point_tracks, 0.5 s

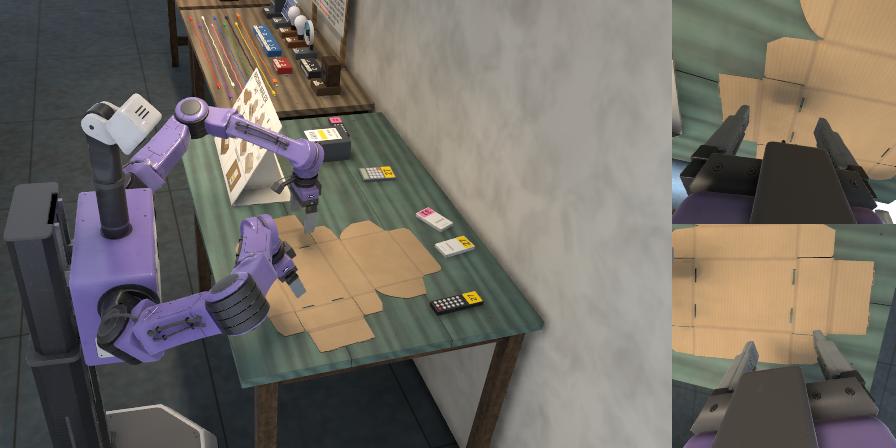R -115 139 1700, 27 56 78, 60 53 -59, 80. L -95 -17 1959, -8 79 61, 41 58 -70, 94. Base. Camera 1229, 7 -81 -59
0: (271.6, 253.7, 1.607)
1: (276.9, 268.0, 1.730)
2: (299.8, 291.6, 1.671)
10: (303.6, 181.8, 1.886)
11: (308.9, 228.7, 1.919)
12: (294.0, 205.5, 1.999)
base: (0.000, 0.000, 0.000)

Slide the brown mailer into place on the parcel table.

0: (268.4, 233.5, 1.700)
1: (275.2, 240.9, 1.829)
2: (302.9, 258.1, 1.779)
10: (303.6, 181.7, 1.886)
11: (308.9, 228.6, 1.919)
12: (294.0, 205.4, 1.999)
